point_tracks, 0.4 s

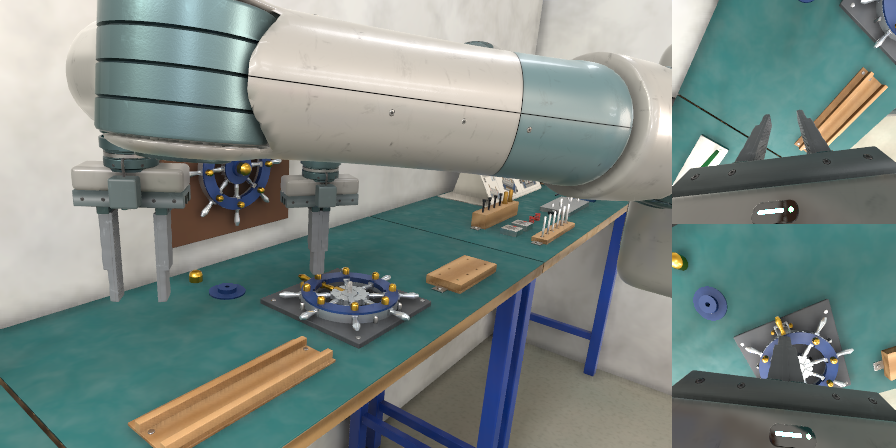R -35 77 956, -5 96 29, 94 -5 33, 0. L -256 86 689, -5 95 29, 100 2 9, 48. Base. Camera 1186, 4 -96 -29
0: (318.3, 201.4, 0.921)
1: (310.6, 265.8, 0.952)
2: (321.1, 264.9, 0.959)
10: (133.5, 200.3, 0.653)
11: (166.2, 289.2, 0.692)
12: (112.7, 288.8, 0.686)
base: (0.000, 0.000, 0.000)

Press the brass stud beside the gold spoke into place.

0: (341.7, 193.9, 0.940)
1: (333.6, 257.3, 0.971)
2: (343.8, 256.5, 0.978)
10: (133.3, 200.0, 0.654)
11: (165.9, 288.9, 0.692)
12: (112.5, 288.4, 0.686)
